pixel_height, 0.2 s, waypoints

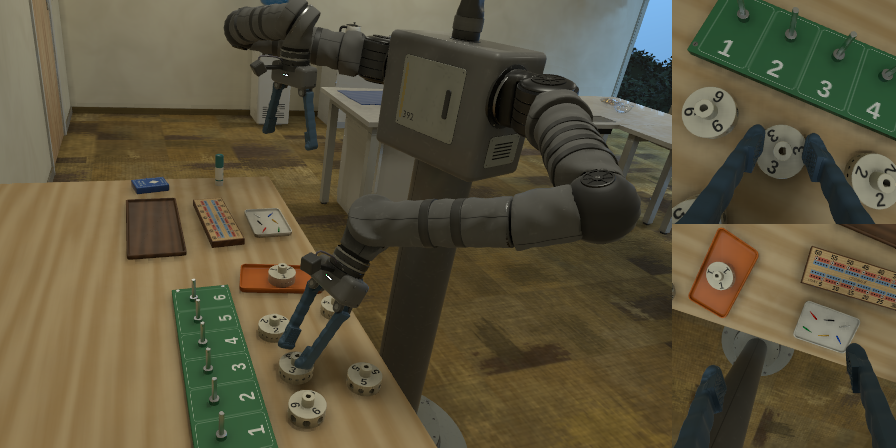R -68 358 1165, 0 100 0, -75 0 66, 124. L -3 587 704, -41 87 -28, -56 0 83, 40. Camera 637, 5 44 90, 99 -11 0

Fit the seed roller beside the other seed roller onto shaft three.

L296351045500500500500
